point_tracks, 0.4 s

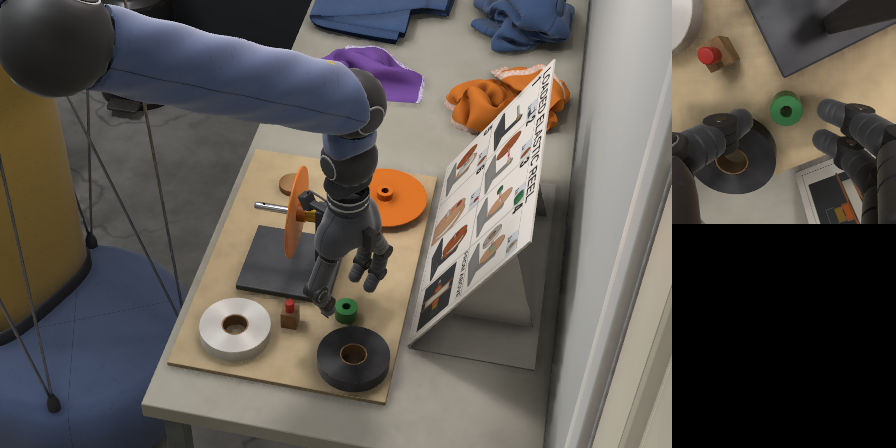R 15 99 1683, -1 71 70, 67 -51 54, 55, tips 0 -40 177, 15 38 178, -15 38 178. Base. Camera 2097, 1 -72 -70
0: (346.3, 232.7, 1.599)
1: (327.9, 303.0, 1.663)
2: (361.3, 275.7, 1.704)
3: (0.000, -0.040, 0.177)
4: (0.015, 0.038, 0.178)
5: (-0.015, 0.038, 0.178)
base: (0.000, 0.000, 0.000)

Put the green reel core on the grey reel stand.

0: (346.7, 244.3, 1.617)
1: (328.0, 313.5, 1.681)
2: (361.7, 286.1, 1.721)
4: (0.015, 0.039, 0.178)
5: (-0.015, 0.039, 0.178)
